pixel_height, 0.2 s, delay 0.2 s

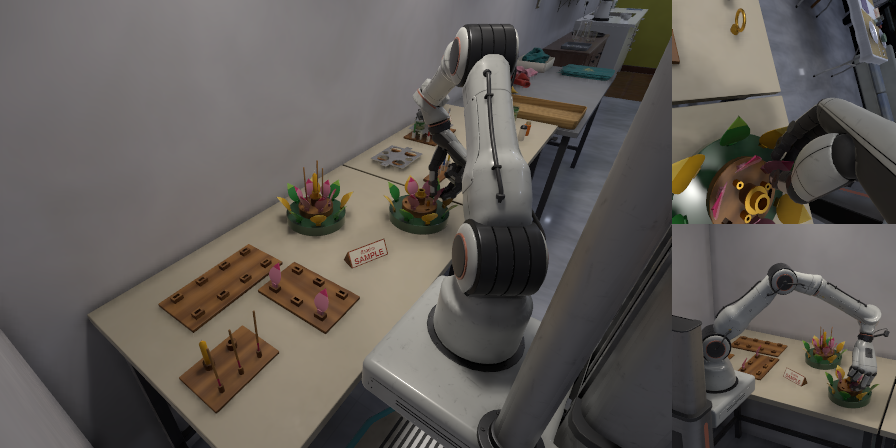R 325 596 1030, -28 92 -27, 96 27 -6, 13, tips 21 49 177, 34 82 178, 9 83 178, -15 60 82, -32 58 74. Base. Camera 698, 0 57 82, 100 1 0

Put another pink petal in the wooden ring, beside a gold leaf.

R441189111500500500503t500499500i500502500m500502500r501496509l501498509
